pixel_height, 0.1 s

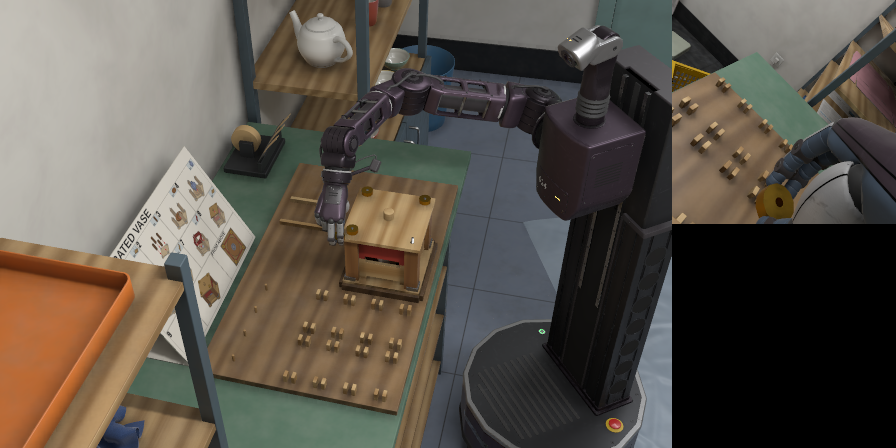R -43 1254 1359, 0 100 0, -22 0 -98, 20, tips 12 23 104, 20 55 106, 5 55 105, -8 36 47, -18 35 42. Base. Camera 1468, -3 67 74, 100 4 0

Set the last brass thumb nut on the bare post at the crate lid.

R361229224499463499485t501510497i499495499m500495498r499499500l500500500 B500500500
